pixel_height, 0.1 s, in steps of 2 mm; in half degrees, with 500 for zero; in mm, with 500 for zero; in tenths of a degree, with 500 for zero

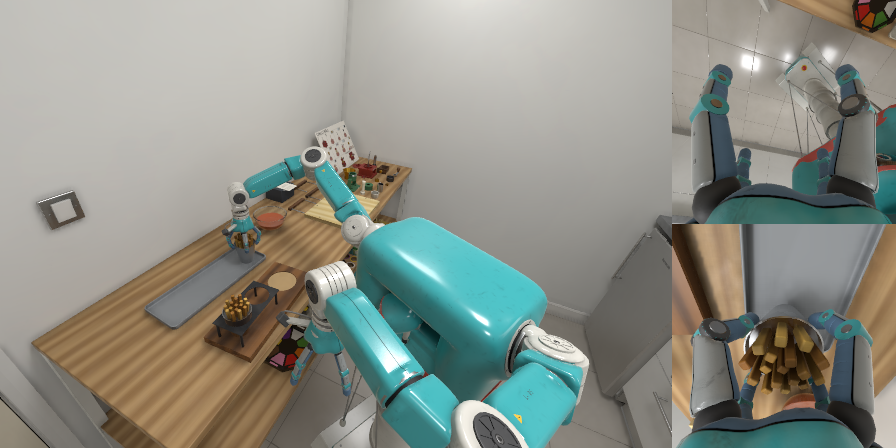R -311 696 940, 1 100 1, -38 0 92, 71, tips 0 -43 123, 42 0 123, 0 41 123, -41 0 123. L 11 571 378, 0 100 0, -58 0 81, 126, tips 0 73 123, 73 0 123, 0 -73 123, -73 0 123. Base. Camera 1638, 3 53 85, 100 -6 0

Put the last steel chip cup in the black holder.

R244240477500500500485t500508499i480500495m500482496r519500496 L325360533 B500500500
